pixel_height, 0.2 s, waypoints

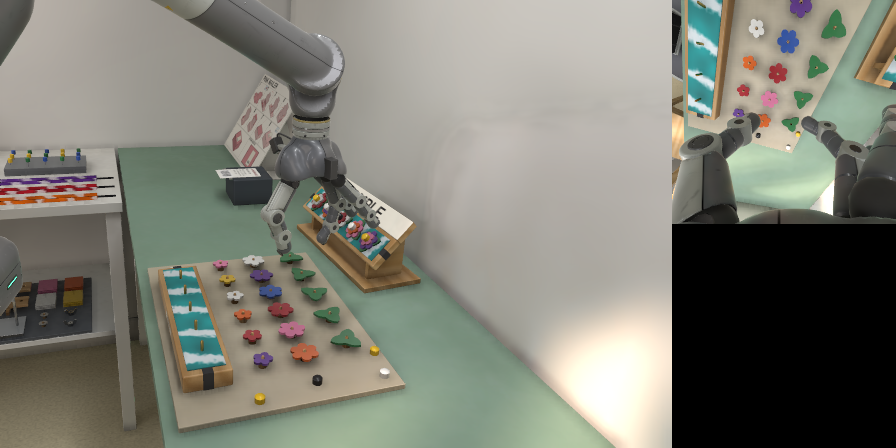R -23 399 917, 1 100 1, 79 -1 62, 56, tips 0 -45 176, 30 124 158, 0 35 178, -30 124 157. Base. Camera 585, 3 38 93, 100 -7 0

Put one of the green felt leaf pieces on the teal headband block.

R311246165500515499497t500505500i500502499m500501500r500502499 B500500500
